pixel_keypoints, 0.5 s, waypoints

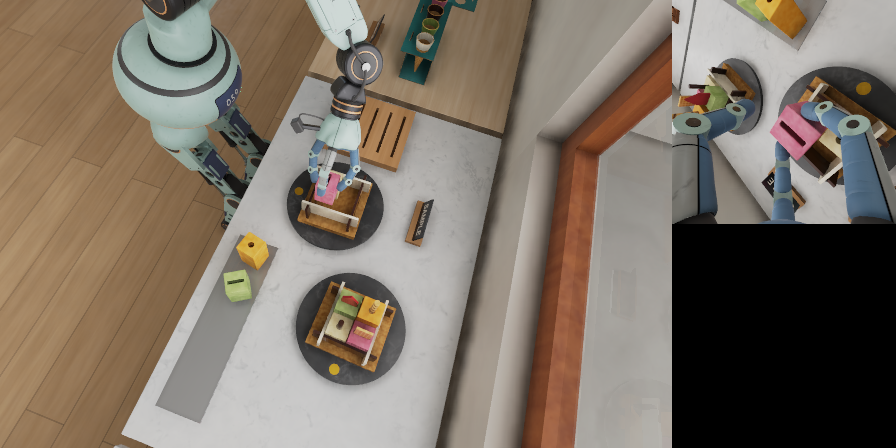R -20 -90 863, -25 83 50, 22 -46 86, 54, tips 0 -42 147, 27 14 149, -28 14 149. Base. Camera 1734, 7 -41 -91

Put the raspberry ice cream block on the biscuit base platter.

R503364518487449524493434509t500500500i491499498m509499498 B500500500
